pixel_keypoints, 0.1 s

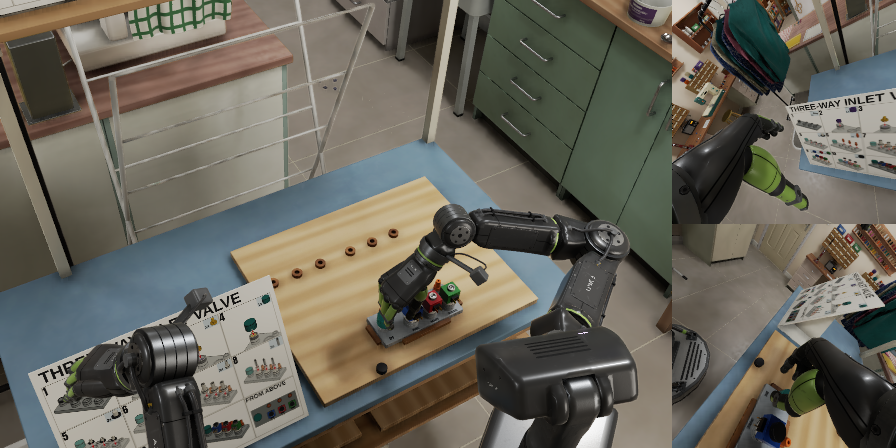R 125 186 1437, -6 69 72, -84 36 -41, 18, tips 15 24 124, 15 70 125, 6 44 74, -10 40 66, -21 39 59. L -291 237 1019, -3 68 73, 91 33 -26, 96, tips 15 12 123, 21 -106 124, 4 -106 125, -13 -107 122, -28 -104 102. Base. Camera 1287, 3 -68 -73

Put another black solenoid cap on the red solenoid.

R560619502560669502545684500t500501500i500499500m500500500r500500500l500500501 L273682500 B500500500
